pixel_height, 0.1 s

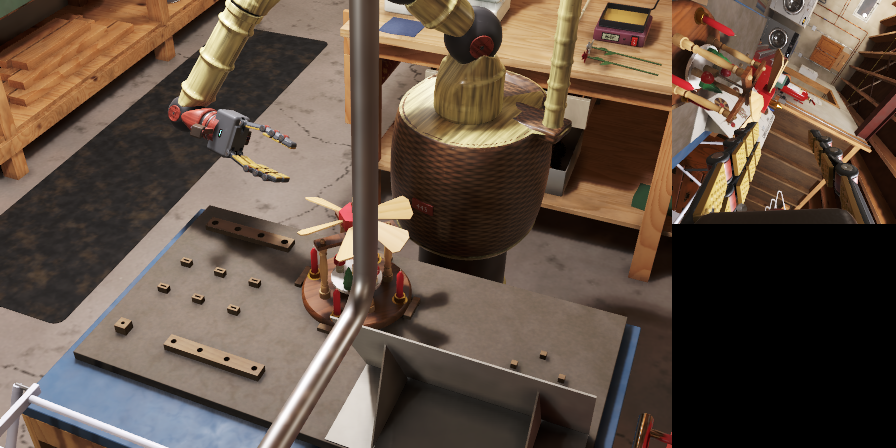R -136 963 1434, 77 3 -64, 34 -87 37, 60. Base. Camera 1245, -2 62 79, 100 3 0

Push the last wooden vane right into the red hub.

done
